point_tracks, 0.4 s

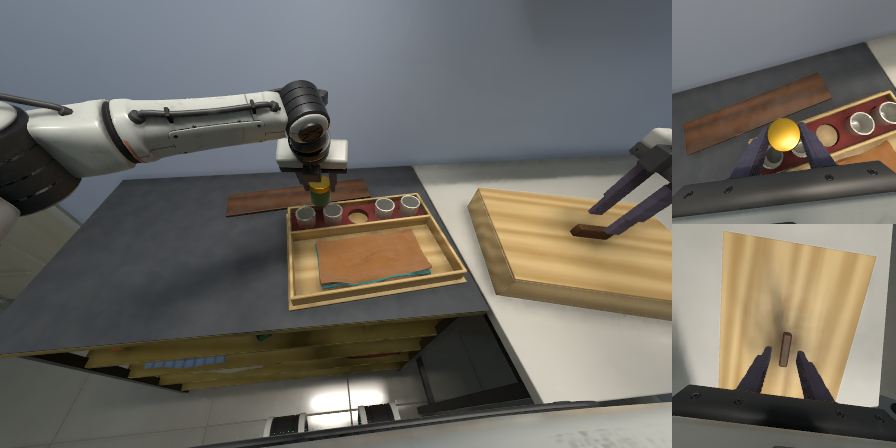R 574 -11 474, 0 67 74, -17 73 -66, 46. L -40 -97 562, 2 22 98, 100 3 -3, 53. Base. Camera 472, 0 -67 -74
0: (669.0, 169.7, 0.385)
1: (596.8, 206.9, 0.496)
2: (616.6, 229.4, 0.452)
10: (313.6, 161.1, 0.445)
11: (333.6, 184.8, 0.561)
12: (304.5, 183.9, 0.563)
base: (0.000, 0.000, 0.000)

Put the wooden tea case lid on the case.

0: (669.0, 170.0, 0.385)
1: (596.8, 207.1, 0.496)
2: (616.6, 229.6, 0.452)
10: (359.7, 165.5, 0.444)
11: (368.7, 188.2, 0.560)
12: (341.8, 187.5, 0.562)
